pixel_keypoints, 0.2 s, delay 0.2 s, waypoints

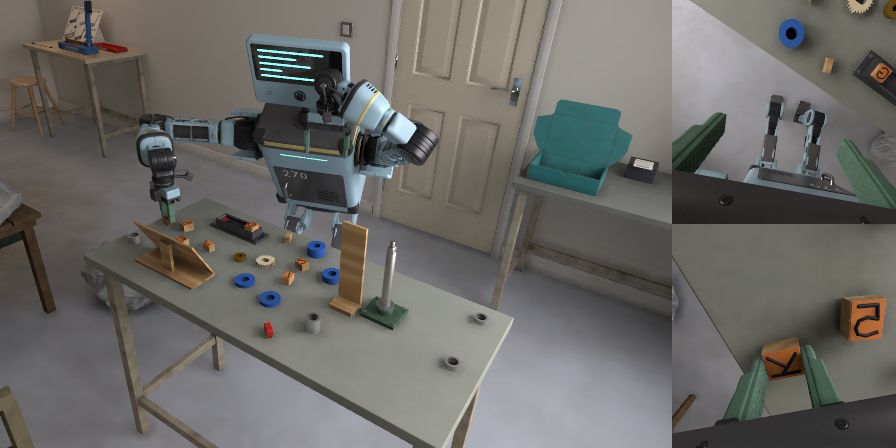R -563 -23 1694, -5 87 49, 72 37 -59, 34. L -30 -222 1543, -5 87 49, -97 -16 18, 110. Base. Camera 858, 5 -87 -49

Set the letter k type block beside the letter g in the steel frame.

R328434496329479494336486498 B500500500
